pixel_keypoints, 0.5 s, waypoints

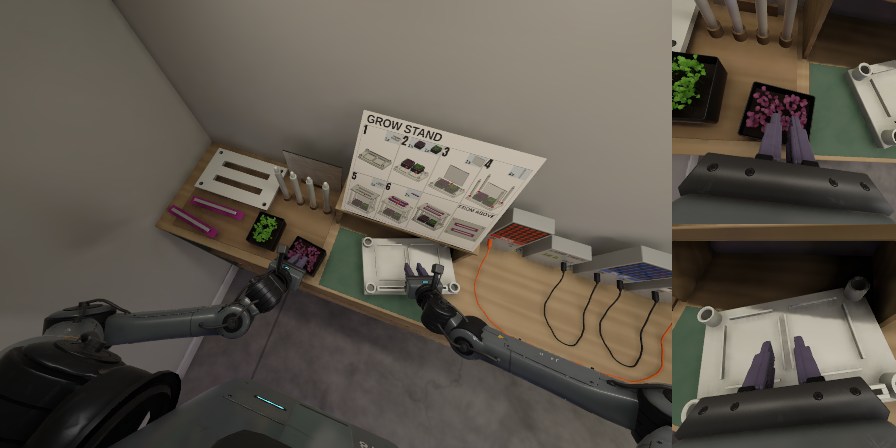R 256 147 784, 0 -40 92, 100 -1 0, 30. L -115 116 758, 27 -25 93, 91 39 -16, 13. Base. Head 20 69. Camera 853, 0 -36 -93

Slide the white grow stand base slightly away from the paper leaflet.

R588600500568564500583564500 L460596506482570500473562501 B500500500
